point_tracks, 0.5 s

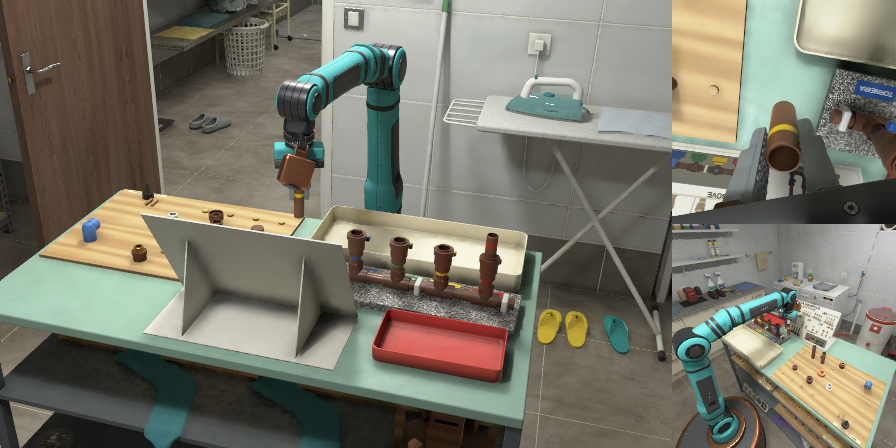R -85 -70 1769, -2 89 46, 99 -3 10, 24. Base. Camera 1811, 2 -89 -46
0: (298.1, 144.2, 1.714)
1: (288.6, 193.0, 1.767)
2: (307.6, 192.5, 1.771)
base: (0.000, 0.000, 0.000)

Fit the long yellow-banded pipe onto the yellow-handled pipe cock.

0: (360.4, 143.2, 1.650)
1: (354.2, 193.8, 1.703)
2: (363.2, 193.6, 1.705)
